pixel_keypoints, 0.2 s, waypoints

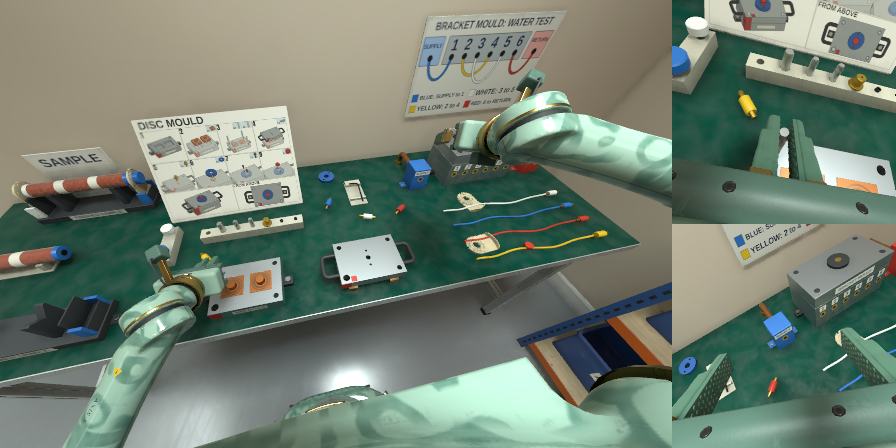R 287 -177 490, 15 -27 95, 98 16 -11, 110. L -299 92 535, -17 -26 95, 98 -17 13, 11. Base. Head -12 51. Camera 561, 0 -63 -78

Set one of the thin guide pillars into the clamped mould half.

L352598510380556507371559509 B500500500
